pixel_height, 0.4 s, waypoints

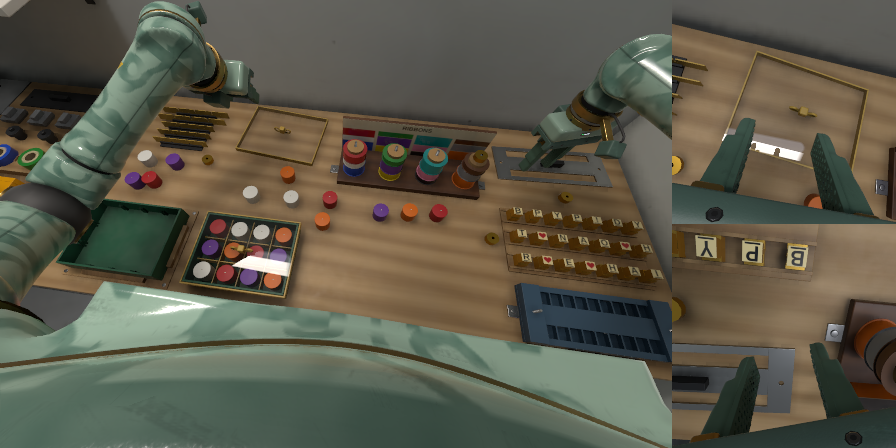R 432 457 366, -1 100 -1, -98 -1 -19, 42. L -199 386 485, 9 82 57, 99 -1 -14, 47. Base. Camera 568, 0 90 43, 100 0 0

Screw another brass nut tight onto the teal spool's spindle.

R549168099501414501500 L241095181500501500500 B500500500
